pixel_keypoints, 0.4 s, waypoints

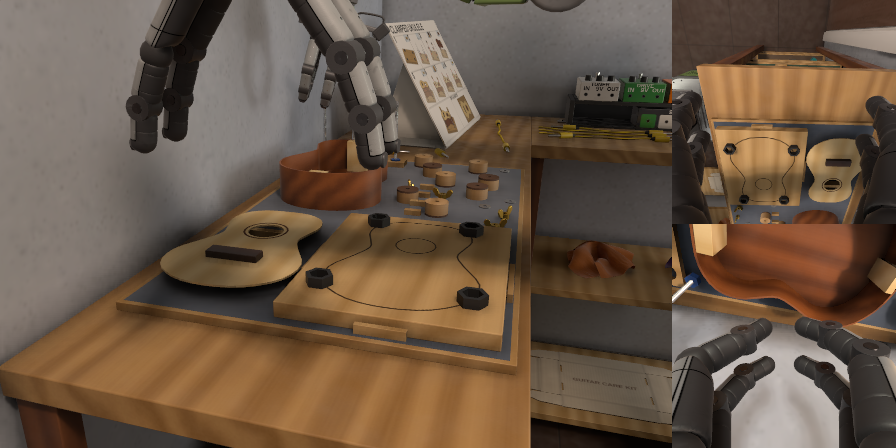R -34 -213 967, -25 91 34, -5 34 -94, 17, tips 18 -17 146, 18 17 147, -18 16 146, -18 -16 146. L -45 -57 365, 0 94 34, -96 -10 28, 126, tips 18 74 147, 18 -74 147, -18 -74 147, -18 74 147. Base. Camera 293, 0 -94 -34

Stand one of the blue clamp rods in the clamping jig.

R496202630484297631476301633t500499500m500500500r500500500 L417096500 B500500500
